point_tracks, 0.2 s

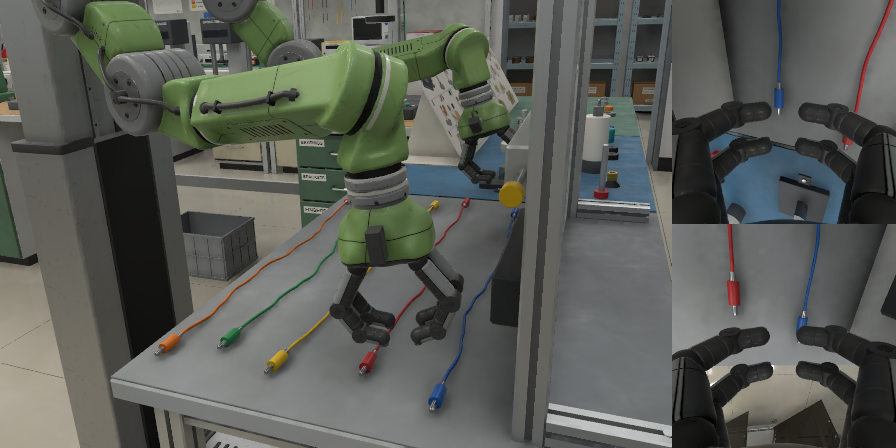R 71 116 636, 19 94 29, 95 -10 -30, 21, tips 18 -19 131, 18 18 131, -18 18 131, -18 -18 131. L 311 -84 1161, 33 92 19, -86 21 46, 22, tips 18 19 131, 18 -18 131, -18 -18 131, -18 18 131. Base. Camera 395, -5 -94 -33
0: (383.9, 226.7, 0.600)
1: (384.1, 336.4, 0.642)
2: (423.6, 334.6, 0.629)
3: (0.018, -0.019, 0.131)
4: (0.018, 0.018, 0.131)
5: (-0.018, 0.018, 0.131)
6: (-0.018, -0.018, 0.131)
10: (481.7, 117.5, 1.138)
11: (489.2, 181.1, 1.171)
12: (510.9, 175.6, 1.152)
13: (0.018, 0.019, 0.131)
14: (0.018, -0.018, 0.131)
15: (-0.018, -0.018, 0.131)
16: (-0.018, 0.018, 0.131)
base: (0.000, 0.000, 0.000)

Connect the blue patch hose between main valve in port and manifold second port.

0: (399.9, 226.9, 0.596)
1: (401.1, 337.6, 0.637)
2: (440.8, 337.3, 0.620)
4: (0.018, 0.019, 0.131)
5: (-0.018, 0.019, 0.131)
6: (-0.018, -0.019, 0.131)
10: (483.1, 119.3, 1.140)
11: (491.8, 182.6, 1.172)
12: (513.7, 176.7, 1.153)
14: (0.018, -0.019, 0.131)
15: (-0.018, -0.019, 0.131)
16: (-0.018, 0.019, 0.131)
